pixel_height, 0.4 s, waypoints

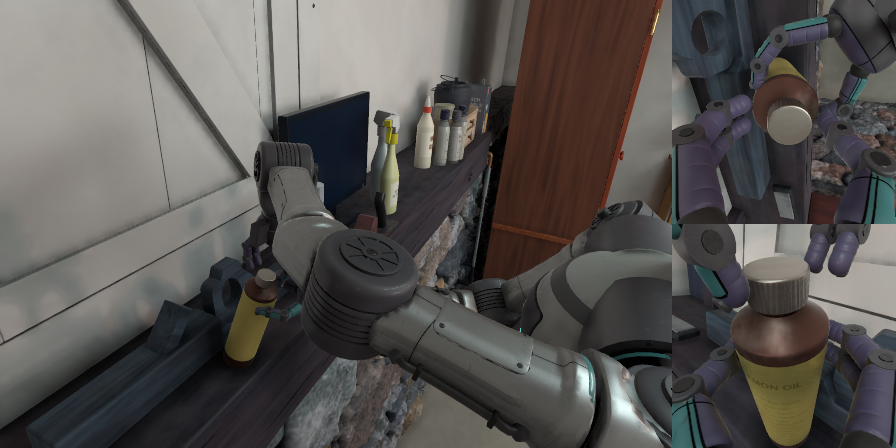R -107 375 555, -97 -11 -20, -17 -22 96, 43, tips 0 -28 96, 8 26 96, -8 25 96. L -96 330 553, -20 96 20, 77 27 -57, 39, tips 0 26 96, 8 -24 97, -8 -25 97. Camera 509, 0 42 91, 100 -1 0

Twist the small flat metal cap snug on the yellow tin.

R260295134500500500485t500532489i500472491m500473490 L271252211500500500506t500503500i500497500m500498500
